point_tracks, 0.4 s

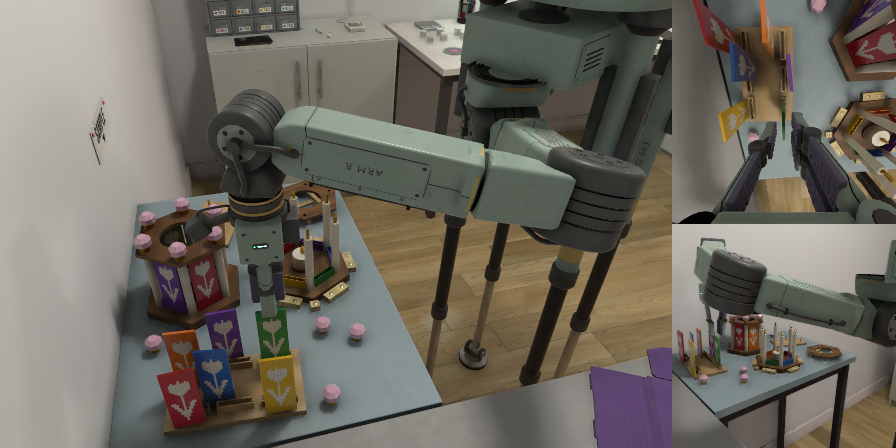R -91 99 674, 1 81 58, -14 -58 80, 18. Base. Camera 617, -1 -81 -59
0: (258.7, 224.3, 0.604)
1: (267.5, 306.7, 0.658)
2: (266.6, 286.9, 0.689)
base: (0.000, 0.000, 0.000)

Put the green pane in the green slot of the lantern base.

0: (262.3, 247.6, 0.624)
1: (271.1, 325.1, 0.679)
2: (269.3, 305.0, 0.710)
